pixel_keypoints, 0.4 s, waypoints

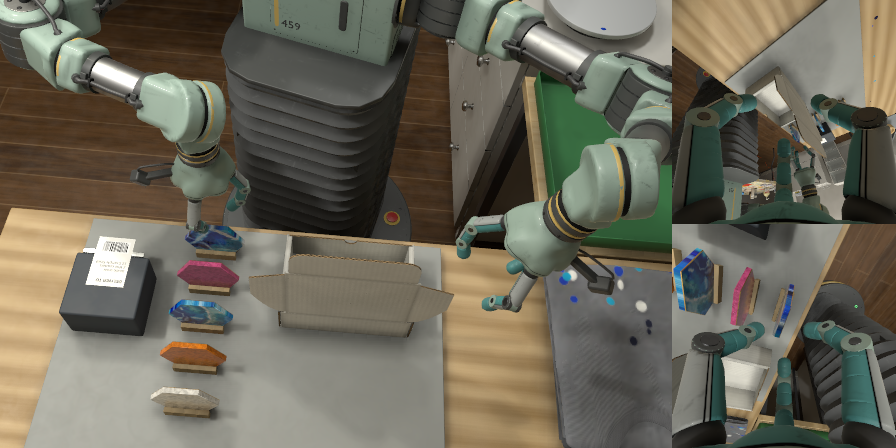R -203 -25 1057, -6 52 85, 25 -82 51, 51, tips 0 -34 147, 29 17 147, -29 17 147. L 205 65 867, -36 46 81, -13 84 -53, 69, tips 0 43 147, 37 -22 147, -37 -21 147. Camera 1854, 6 -52 -85

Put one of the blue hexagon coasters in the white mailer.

R368419515372514512380455515t500500500i500500500m500500500 L725525509672633508659536504t500500500i500500500m500500500
